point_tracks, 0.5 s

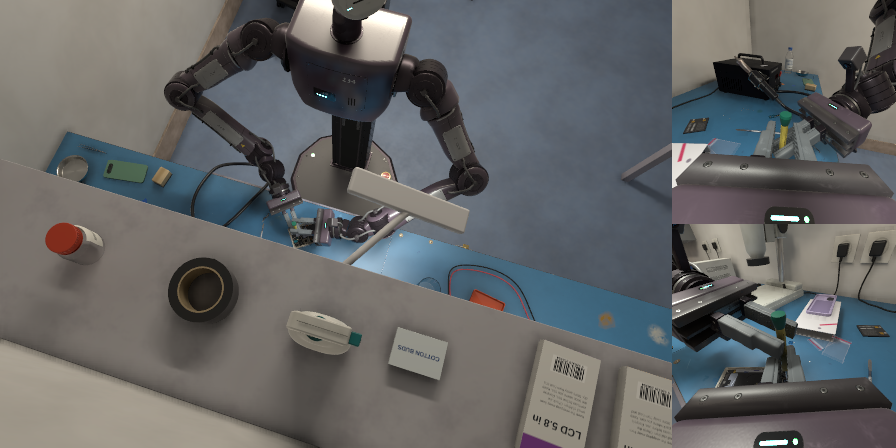R -131 20 1424, 37 93 7, -92 38 -12, 8. L -131 6 1389, -97 -5 23, 12 -95 28, 24. Base. Camera 1459, 0 -28 -96
0: (281.0, 194.9, 1.415)
1: (298.9, 227.4, 1.425)
2: (290.9, 230.6, 1.422)
10: (330.5, 227.0, 1.361)
11: (295.1, 218.5, 1.395)
12: (293.1, 231.6, 1.383)
base: (0.000, 0.000, 0.000)

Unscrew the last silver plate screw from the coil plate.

0: (281.0, 194.9, 1.416)
1: (298.7, 227.5, 1.425)
2: (291.2, 230.5, 1.422)
10: (330.7, 226.9, 1.360)
11: (294.8, 221.9, 1.391)
12: (293.9, 227.9, 1.386)
